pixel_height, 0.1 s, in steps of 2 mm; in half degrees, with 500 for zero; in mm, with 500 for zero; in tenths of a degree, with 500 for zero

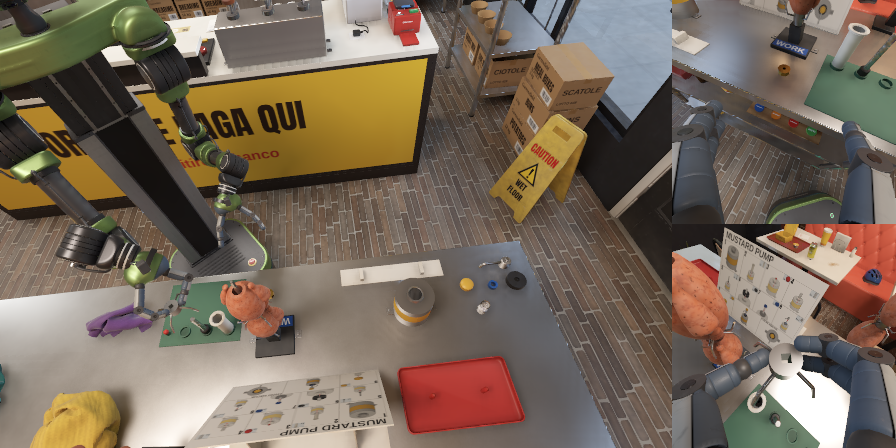R -422 697 261, 50 57 -66, -68 -22 -70, 24, tips 0 -21 129, 12 18 130, -12 22 131. L -397 918 606, 34 61 -71, -90 -1 -44, 126, tips 0 75 145, 12 -74 146, -12 -74 146. Base. Camera 1830, -7 82 57, 100 8 0

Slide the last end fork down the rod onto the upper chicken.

R177284598500530497485t500502499i500500499m500496499 L241234456t500500500i500500500m500500500 B500500500
